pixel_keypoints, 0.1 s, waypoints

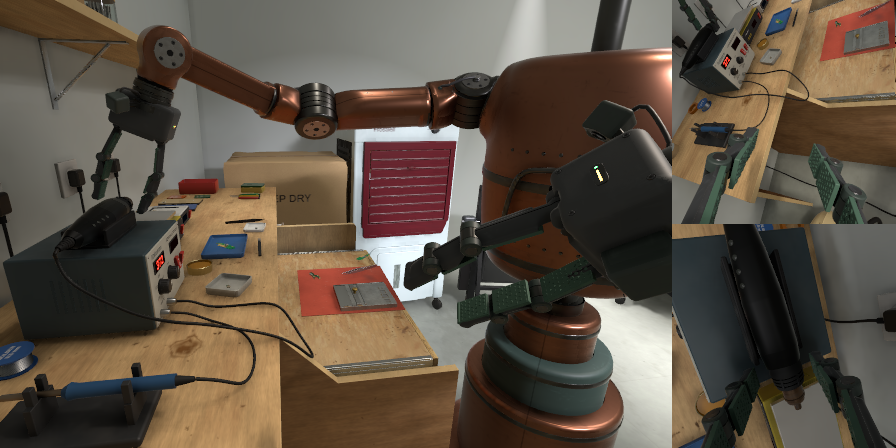R -392 -53 666, -39 90 21, -91 -34 -26, 64. L 109 63 342, -60 45 66, 77 55 33, 64. Camera 449, 1 -96 -29

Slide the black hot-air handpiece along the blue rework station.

R329320497333427497285402496 L748517500643629499584563499
